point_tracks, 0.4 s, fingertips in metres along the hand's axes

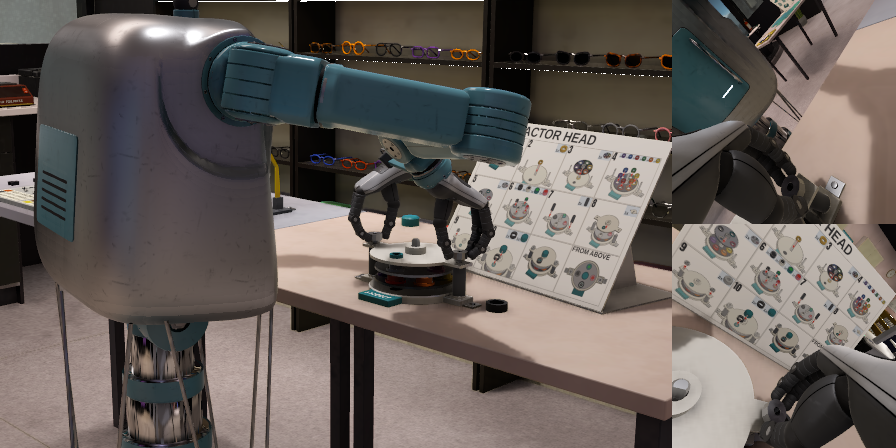R 204 43 1679, -1 98 21, 95 -6 30, 23, tips 16 27 124, 23 65 125, 6 64 125. L 70 15 1814, 0 98 20, 93 -7 37, 23, tips 16 -28 125, 24 -66 124, 6 -65 125. Base. Camera 1340, 0 -98 -21
0: (462.1, 177.1, 1.654)
1: (447.6, 250.4, 1.673)
2: (471.8, 248.7, 1.685)
3 thumb: (0.016, 0.027, 0.124)
4 index: (0.023, 0.065, 0.125)
5 middle: (0.006, 0.064, 0.125)
10: (374.9, 164.0, 1.791)
11: (385.4, 230.4, 1.822)
12: (363.3, 232.3, 1.806)
13 thumb: (0.016, -0.028, 0.125)
14 index: (0.024, -0.066, 0.124)
15 middle: (0.006, -0.065, 0.125)
base: (0.000, 0.000, 0.000)

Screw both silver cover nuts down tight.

0: (461.1, 177.4, 1.655)
1: (453.2, 253.0, 1.657)
2: (465.1, 247.0, 1.700)
3 thumb: (0.016, 0.024, 0.124)
4 index: (0.024, 0.068, 0.125)
5 middle: (0.006, 0.069, 0.125)
10: (374.0, 164.2, 1.790)
11: (379.6, 228.5, 1.838)
12: (368.0, 234.4, 1.791)
13 thumb: (0.015, -0.022, 0.125)
14 index: (0.024, -0.070, 0.125)
15 middle: (0.006, -0.069, 0.125)
